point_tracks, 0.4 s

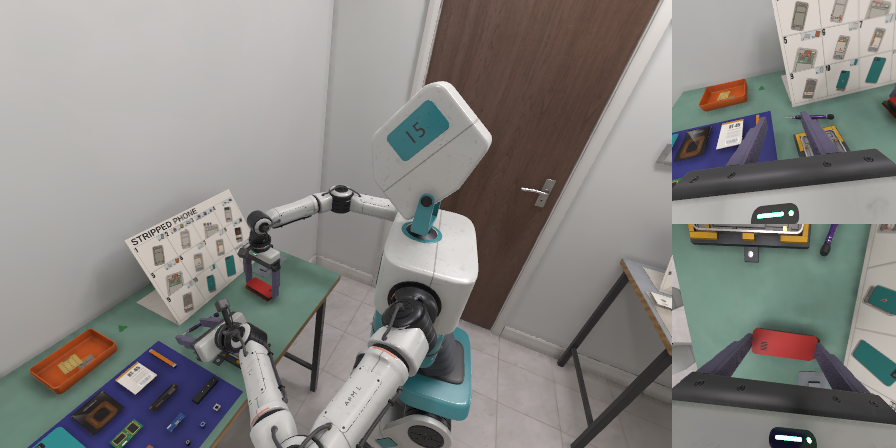R -260 217 1087, -9 86 51, -84 -34 42, 113. L -391 292 847, -77 13 62, 53 -39 75, 62. Base. Camera 807, 9 -85 -51
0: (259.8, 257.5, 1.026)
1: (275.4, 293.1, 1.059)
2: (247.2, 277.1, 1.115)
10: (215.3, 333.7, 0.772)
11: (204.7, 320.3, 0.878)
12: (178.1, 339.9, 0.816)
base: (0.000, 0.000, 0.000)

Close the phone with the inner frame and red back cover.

0: (258.4, 255.9, 1.041)
1: (272.6, 290.4, 1.076)
2: (247.1, 275.6, 1.129)
10: (215.3, 333.8, 0.772)
11: (204.6, 320.3, 0.878)
12: (178.1, 340.0, 0.816)
